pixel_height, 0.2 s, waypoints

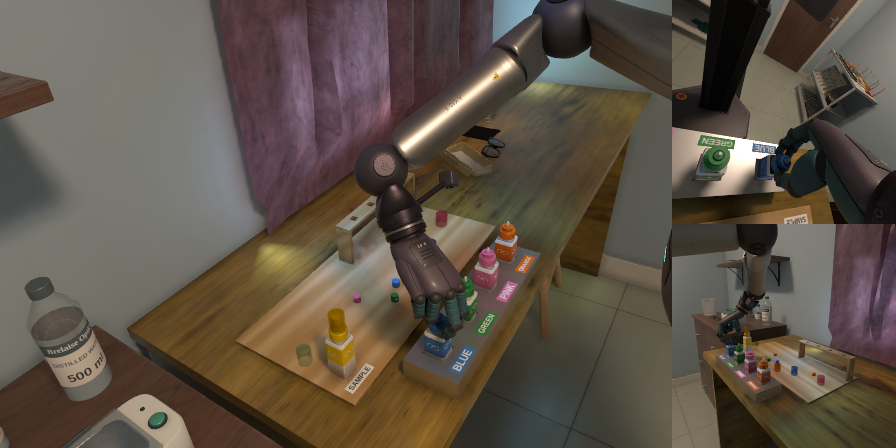R 102 536 556, 0 100 0, 49 0 -87, 19, tips 11 29 124, 24 62 125, 6 64 125, -10 43 56, -22 42 51. Base. Camera 635, -5 54 84, 100 9 0

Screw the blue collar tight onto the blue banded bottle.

R438319099500520500486t510515496i499495498m500491496r500499500l501500501 B500500500
